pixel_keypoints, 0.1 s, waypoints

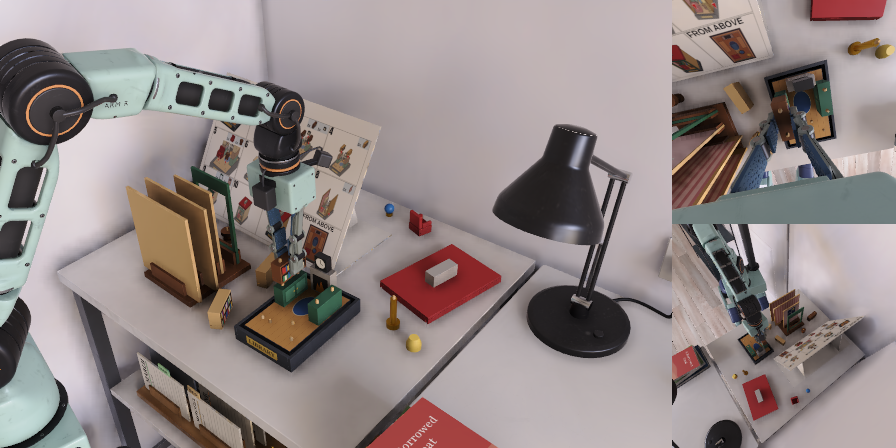R -81 58 1162, 3 82 57, 78 34 -53, 21. Base. Camera 817, -3 -82 -57

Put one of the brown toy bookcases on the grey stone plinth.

R448466502448550498457557507
